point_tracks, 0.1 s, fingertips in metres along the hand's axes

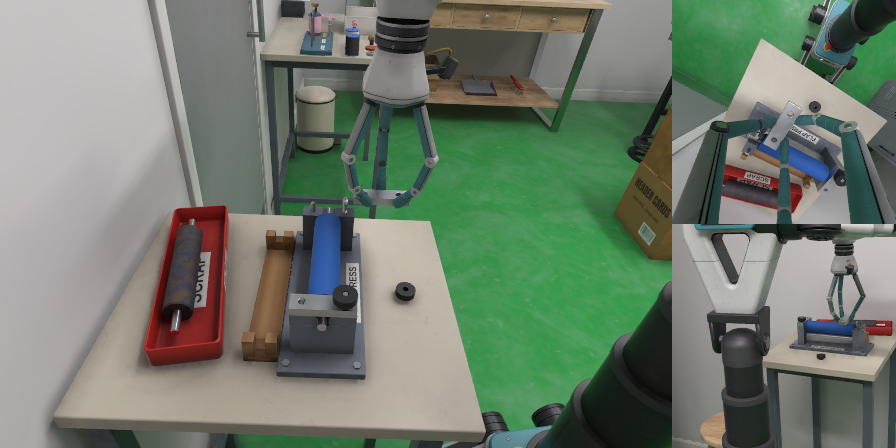R 67 -43 610, -4 80 60, -1 60 -80, 32, tips 0 -19 200, 20 13 199, -20 13 200. Camera 468, 3 -80 -60
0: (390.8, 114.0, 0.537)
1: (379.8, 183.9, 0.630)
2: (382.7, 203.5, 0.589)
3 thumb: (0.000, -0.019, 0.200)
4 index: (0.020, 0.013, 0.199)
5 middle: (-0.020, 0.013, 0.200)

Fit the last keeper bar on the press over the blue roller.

0: (348.4, 104.4, 0.548)
1: (344.0, 176.7, 0.636)
2: (344.1, 190.1, 0.606)
3 thumb: (0.000, -0.007, 0.197)
4 index: (0.016, 0.004, 0.197)
5 middle: (-0.016, 0.004, 0.198)
